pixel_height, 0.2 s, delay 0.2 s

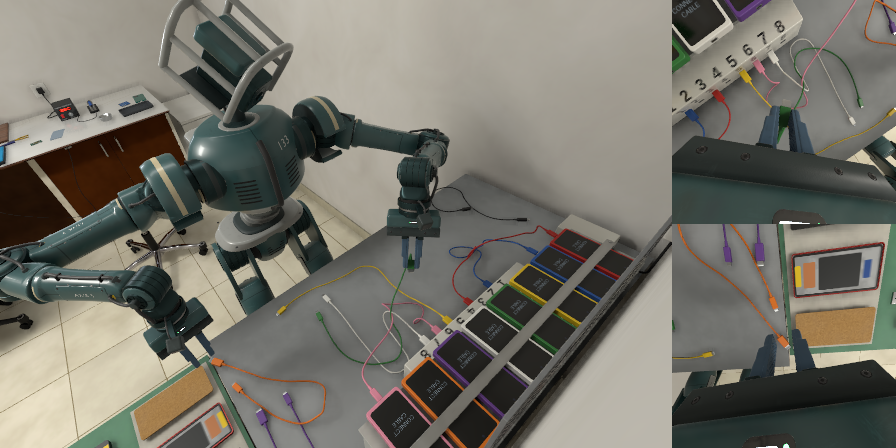R -353 648 343, 13 99 -11, -70 1 -71, 23. L 111 594 515, -6 94 -34, -99 0 17, 15. Base. Camera 766, -7 66 74, 99 10 0

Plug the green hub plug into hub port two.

R201354119 L442253173501442500485 B500500500
